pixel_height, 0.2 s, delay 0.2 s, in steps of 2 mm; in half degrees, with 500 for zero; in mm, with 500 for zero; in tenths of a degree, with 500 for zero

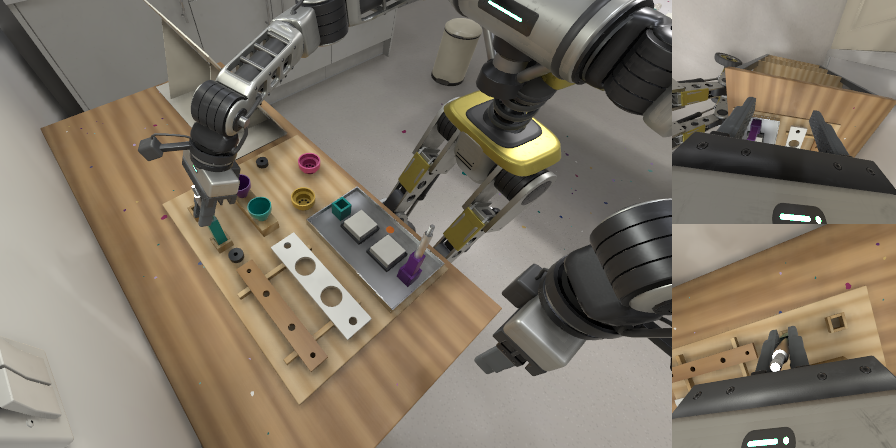R -227 479 338, -34 91 -24, -57 0 82, 13. L 218 389 102, 0 100 0, -79 0 -61, 76. Base. Camera 1398, 2 83 56, 100 -3 0

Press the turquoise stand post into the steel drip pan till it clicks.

R207192487500500500487 L453319488 B500500500
